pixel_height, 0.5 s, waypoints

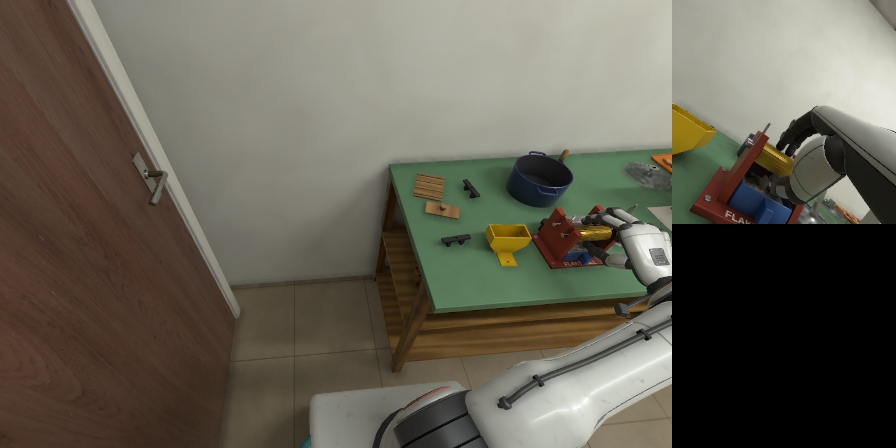R 702 667 562, -5 59 81, -3 -81 59, 46, tips 21 33 177, 34 100 178, 8 100 178, -14 57 94, -30 56 84. Base. Head -5 48. Camera 767, 0 74 67, 100 0 0

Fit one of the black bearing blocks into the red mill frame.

R604234132t500499500i500500500m500500500r500500500l500500501 B500500500
